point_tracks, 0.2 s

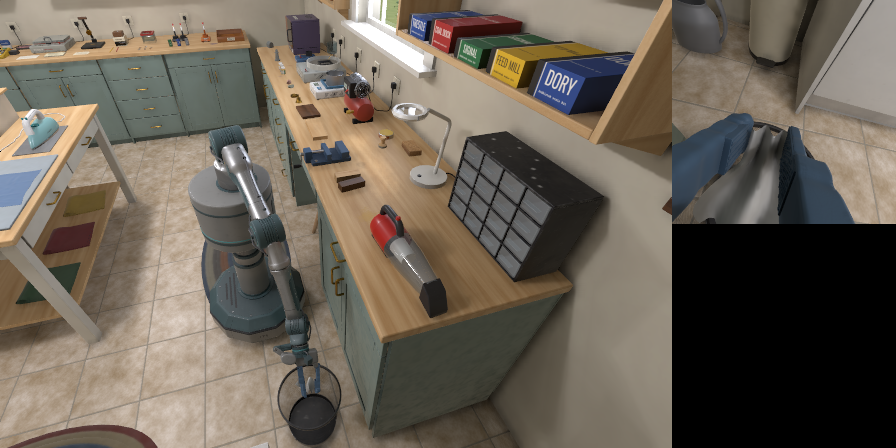R -110 624 1247, 14 98 -11, -98 12 -18, 31. Camera 1708, 0 -75 -66
0: (300.9, 358.2, 1.260)
1: (312.1, 390.0, 1.252)
2: (298.4, 392.9, 1.242)

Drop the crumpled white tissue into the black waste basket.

0: (301.0, 358.3, 1.260)
1: (317.4, 389.0, 1.255)
2: (293.0, 394.2, 1.239)
